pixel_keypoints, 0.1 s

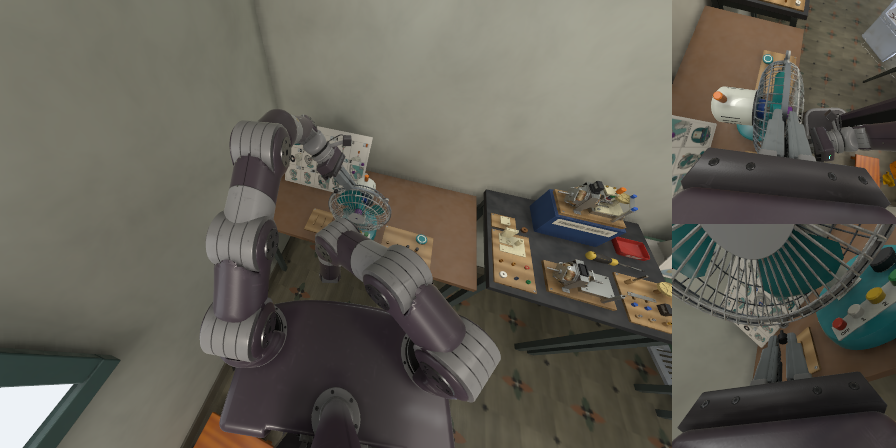R -12 11 913, 3 -68 73, 68 55 49, 12. L 43 -132 751, 60 60 53, -32 79 -53, 8. Base. Camera 898, 0 -55 -84

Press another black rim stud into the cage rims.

R496534506495499509499503502 L489400499511442503512436496 B500500500
